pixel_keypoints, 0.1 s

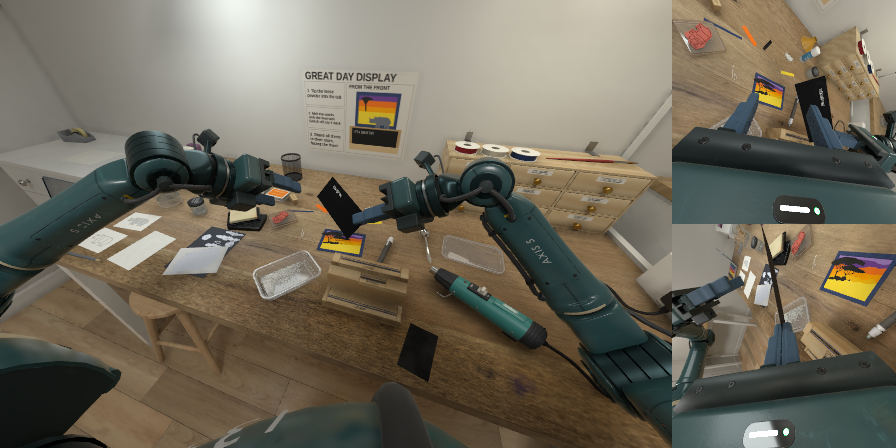R 47 -10 435, -78 24 58, 63 22 74, 0. L -112 -61 461, 56 8 83, 81 -28 -51, 68. Base. Camera 448, 0 -79 -61

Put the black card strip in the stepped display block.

R594476451527509456533510460 L358433519435449489411462508 B500500500
